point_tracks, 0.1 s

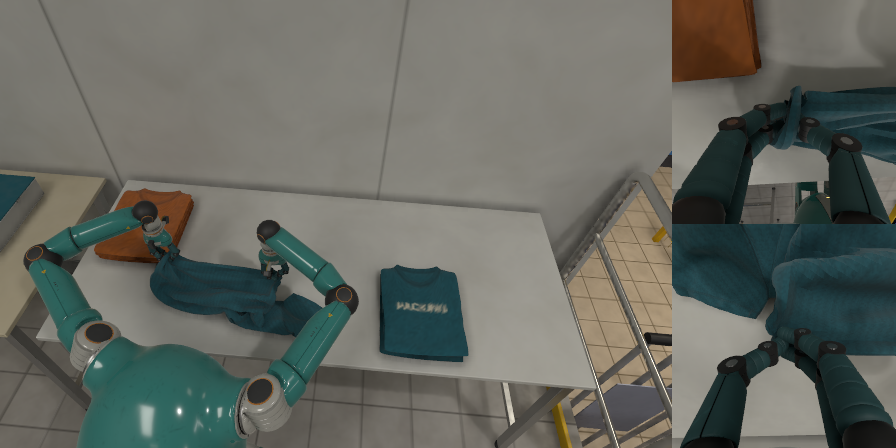R -203 172 1472, -2 64 77, -99 -9 5, 0, tips 0 -3 144, 12 1 146, -12 1 146. L -579 114 1497, -1 64 77, 98 15 -11, 0, tips 0 14 145, 12 -4 146, -12 -2 147. Base. Camera 1332, 4 -67 -74
0: (271.5, 253.4, 1.379)
1: (277.7, 274.4, 1.471)
2: (271.9, 273.9, 1.472)
3: (0.000, -0.003, 0.144)
4: (0.012, 0.001, 0.146)
5: (-0.012, 0.001, 0.146)
10: (155.7, 234.6, 1.404)
11: (169.0, 256.6, 1.495)
12: (163.5, 255.7, 1.498)
13: (0.000, 0.014, 0.145)
14: (0.012, -0.004, 0.146)
15: (-0.012, -0.002, 0.147)
base: (0.000, 0.000, 0.000)

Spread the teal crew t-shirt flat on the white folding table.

0: (271.5, 250.3, 1.352)
1: (278.1, 269.8, 1.449)
2: (272.2, 269.3, 1.449)
3: (0.000, 0.023, 0.126)
4: (0.012, -0.020, 0.133)
5: (-0.012, -0.020, 0.133)
10: (152.3, 230.7, 1.371)
11: (167.3, 251.5, 1.467)
12: (161.8, 250.5, 1.470)
13: (0.000, -0.016, 0.128)
14: (0.012, 0.018, 0.133)
15: (-0.012, 0.022, 0.132)
